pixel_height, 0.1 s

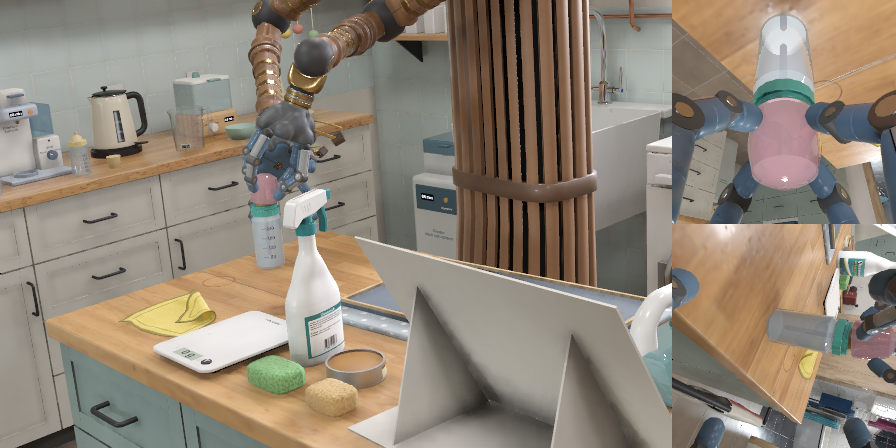R -168 525 2235, 10 42 -90, -67 -64 -37, 170, tips 0 -95 179, 94 0 179, 0 95 179, -94 0 179. L -187 461 2047, -44 89 -7, 73 31 -60, 53, tips 0 37 178, 36 0 178, 0 -36 178, -37 1 178. Camera 632, -2 26 96, 100 9 0

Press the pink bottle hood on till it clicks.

R282193108500500500501t500500500i500500500m500500500r500500500 L266186168500500503485t500472485i462501478m499537480r538501479
